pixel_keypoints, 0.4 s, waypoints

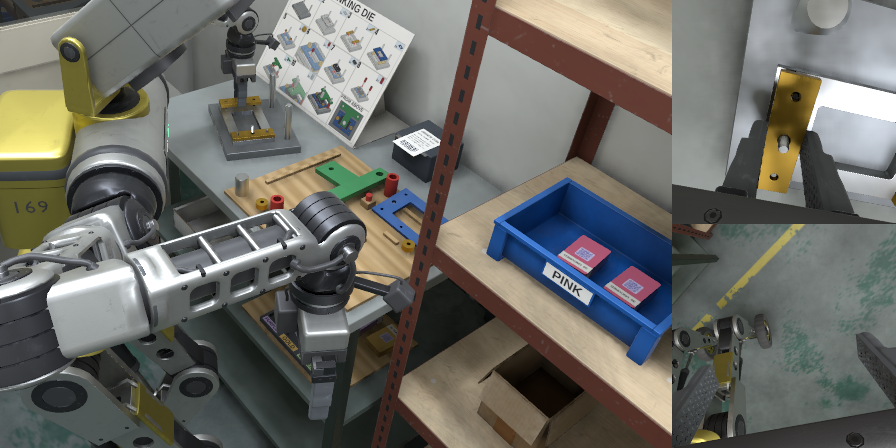R -29 165 839, -10 76 65, 16 65 -74, 110. L -234 -307 1767, -10 76 65, 32 64 -70, 27. Base. Camera 985, 10 -76 -65

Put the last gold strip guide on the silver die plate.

R483603500 L405252503405320509403314498 B500500500
